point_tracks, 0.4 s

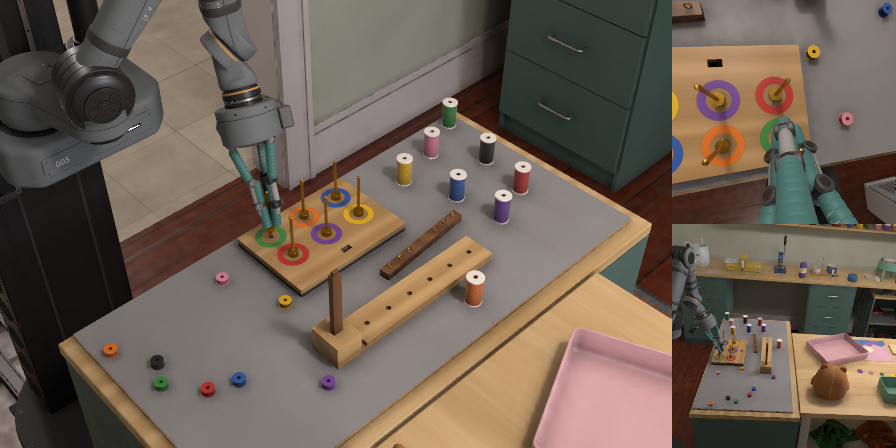R -106 -8 1590, 22 94 25, -20 29 -94, 7. Camera 1136, -2 -74 -67
0: (254.6, 149.5, 1.560)
1: (274.0, 216.1, 1.602)
2: (269.8, 220.7, 1.577)

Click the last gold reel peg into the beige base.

0: (255.8, 156.6, 1.570)
1: (274.5, 223.1, 1.609)
2: (271.3, 226.7, 1.590)
